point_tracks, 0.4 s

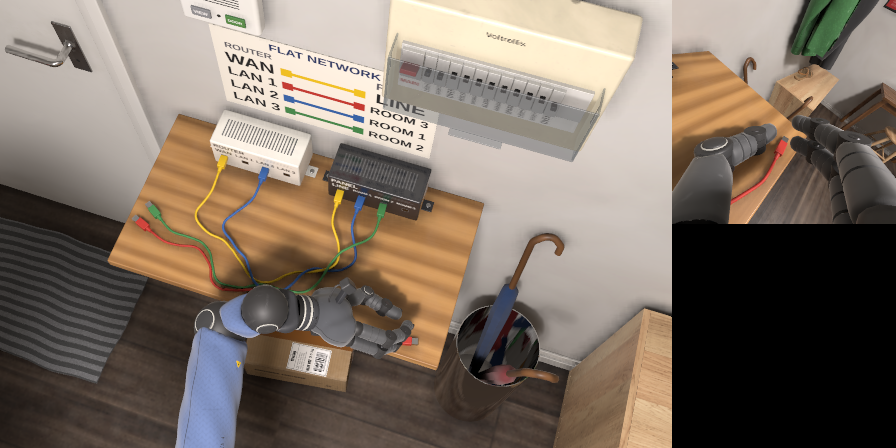R 108 177 1401, 85 15 51, 27 71 -65, 18, tips 0 -21 177, 15 19 178, -15 20 178. Base. Camera 1432, 0 -40 -91
0: (338.2, 315.4, 1.340)
1: (391.2, 312.8, 1.413)
2: (397.8, 329.4, 1.388)
3: (0.000, -0.021, 0.177)
4: (0.015, 0.019, 0.178)
5: (-0.015, 0.020, 0.178)
base: (0.000, 0.000, 0.000)

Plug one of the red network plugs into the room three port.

0: (341.1, 313.6, 1.365)
1: (393.2, 320.8, 1.435)
2: (396.9, 338.0, 1.409)
3: (0.000, -0.021, 0.176)
